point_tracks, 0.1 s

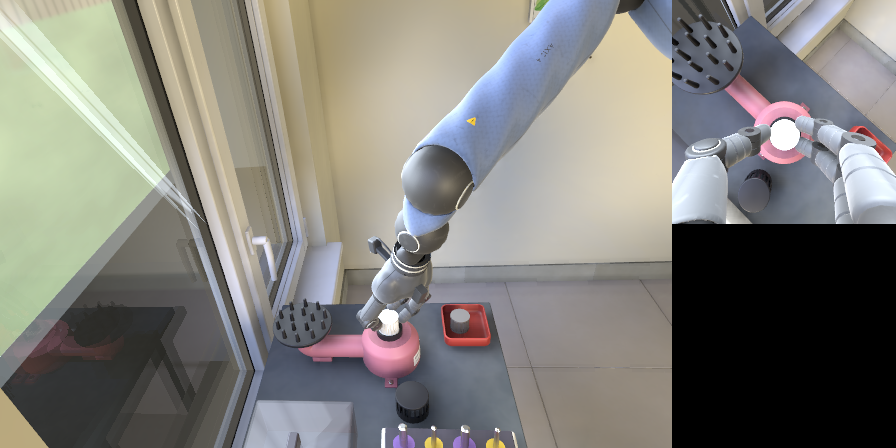R 99 173 851, -9 64 77, 82 -38 42, 30, tips 0 -28 176, 15 24 178, -15 25 178. Base. Camera 1510, -11 -84 -54
0: (400.3, 280.2, 0.759)
1: (377.0, 320.8, 0.841)
2: (397.5, 308.5, 0.862)
3: (0.000, -0.028, 0.176)
4: (0.015, 0.024, 0.178)
5: (-0.015, 0.025, 0.178)
base: (0.000, 0.000, 0.000)

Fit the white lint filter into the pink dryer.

0: (400.4, 281.3, 0.761)
1: (380.2, 319.7, 0.846)
2: (394.5, 311.2, 0.860)
3: (0.000, -0.019, 0.174)
4: (0.015, 0.017, 0.176)
5: (-0.015, 0.019, 0.176)
